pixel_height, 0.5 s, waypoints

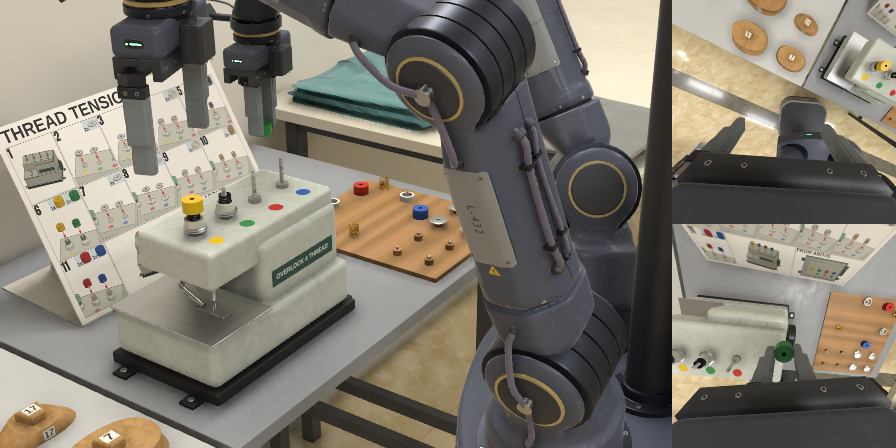R -121 548 1469, 0 100 0, 43 0 90, 26. L -165 378 982, 0 100 0, 28 0 96, 110. Base. Camera 808, -1 43 90, 100 3 0

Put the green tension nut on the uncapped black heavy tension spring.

R230148270499493500490 L171137430500500500500
